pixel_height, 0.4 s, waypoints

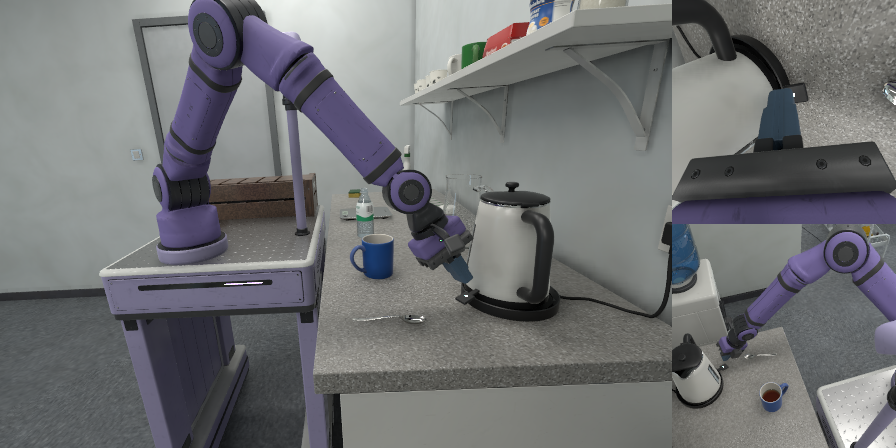R 219 265 542, 53 84 -10, -83 49 -26, 0. Camera 353, -2 27 96, 100 6 0

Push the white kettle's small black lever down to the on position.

R437237159500499500571
